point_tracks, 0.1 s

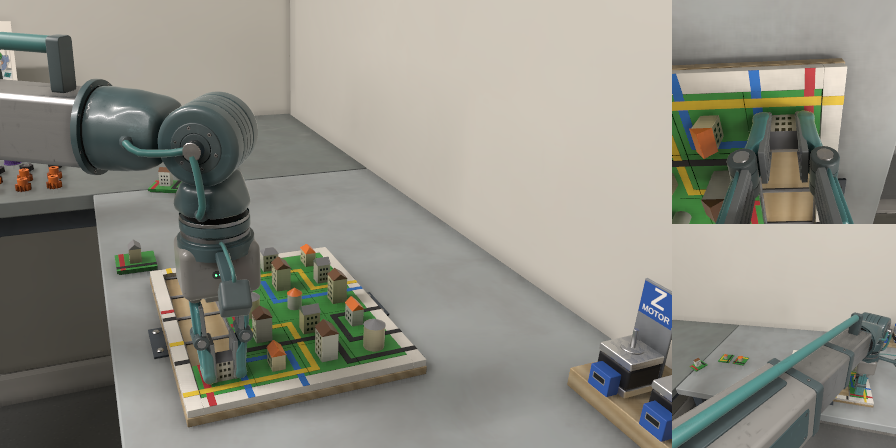R -112 137 633, -2 93 38, -93 12 -34, 16. Base. Camera 404, 2 -93 -38
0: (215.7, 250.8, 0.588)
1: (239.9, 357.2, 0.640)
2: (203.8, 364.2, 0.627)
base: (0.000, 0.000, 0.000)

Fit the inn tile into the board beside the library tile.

0: (215.8, 251.9, 0.588)
1: (249.8, 356.1, 0.643)
2: (193.5, 367.1, 0.624)
